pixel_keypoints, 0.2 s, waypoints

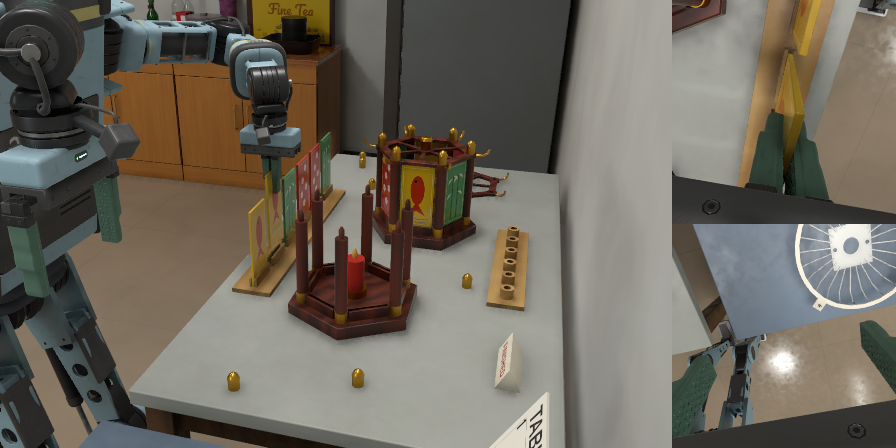R -260 31 693, 0 91 41, -29 40 -87, 110. L -128 -76 1404, 1 91 42, -96 -11 26, 4. Base. Camera 690, 0 -91 -42

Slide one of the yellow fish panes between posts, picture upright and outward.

R221375500278507500199591500 L432317483431404484439406484 B500500500
